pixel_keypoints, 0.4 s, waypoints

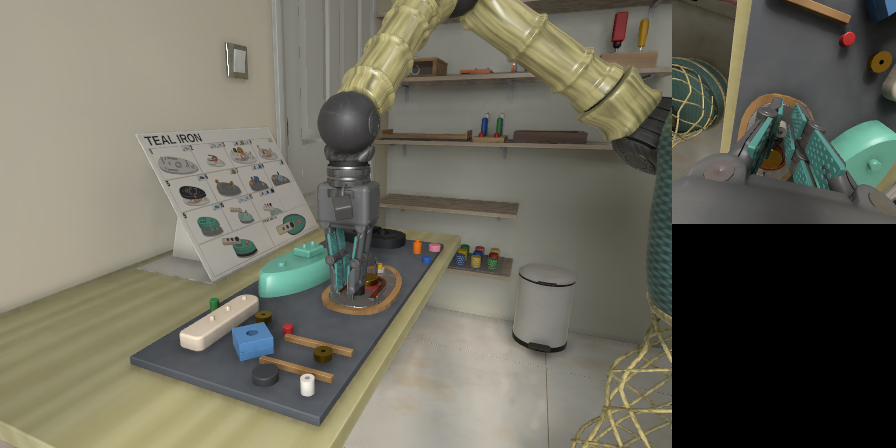R 20 81 651, 1 97 25, -91 -10 41, 14. Camera 306, 0 -97 -25

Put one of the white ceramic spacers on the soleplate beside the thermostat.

R512474504521590505504585502
